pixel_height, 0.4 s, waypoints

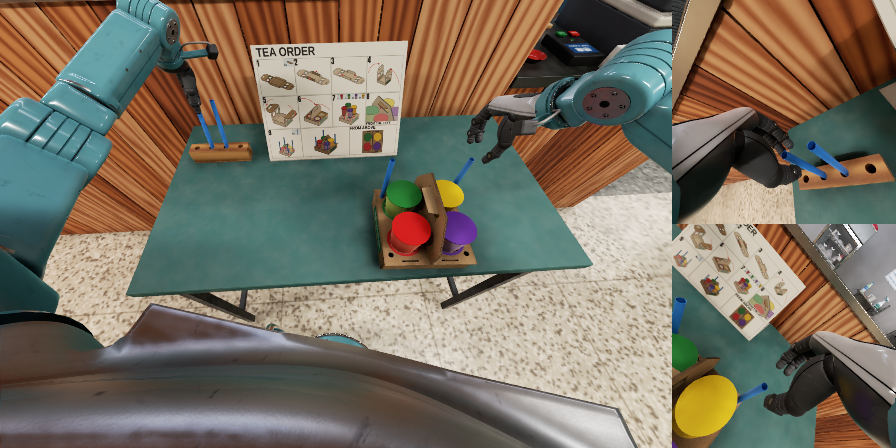R 304 321 376, 3 100 7, -11 -7 99, 41, tips 15 19 125, 24 75 126, 6 75 125. L -378 355 585, -9 99 -10, 48 -5 -88, 26, tips 15 -26 125, 24 -67 126, 7 -67 125. Base. Camera 532, 0 86 51, 100 0 0

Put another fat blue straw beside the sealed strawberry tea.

R481146212500500500501t500500500i500500500m500500501 L195103177500500500485t500492500i500509500m500507500 B500500500
